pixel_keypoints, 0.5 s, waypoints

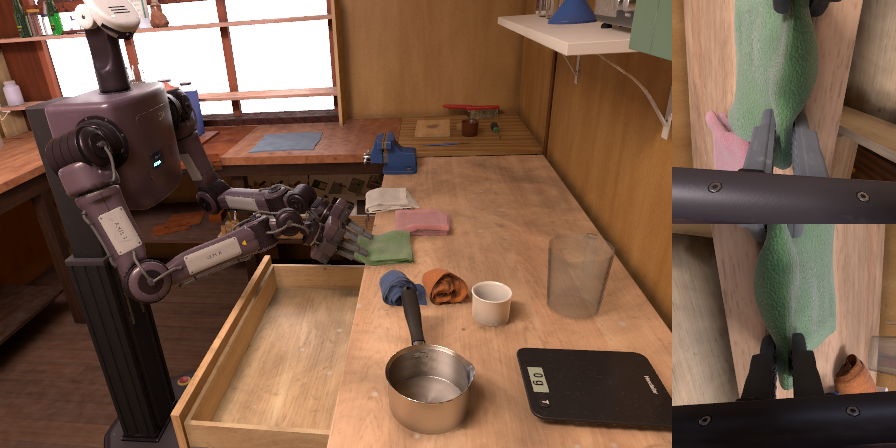R 66 81 1286, 89 41 21, 46 -77 -44, 11. L 83 41 1366, 85 53 -4, -46 77 44, 12. Base. Camera 1514, -7 -91 -42

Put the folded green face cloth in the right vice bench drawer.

R469449460504495467510485470 L480424465511473470516464473
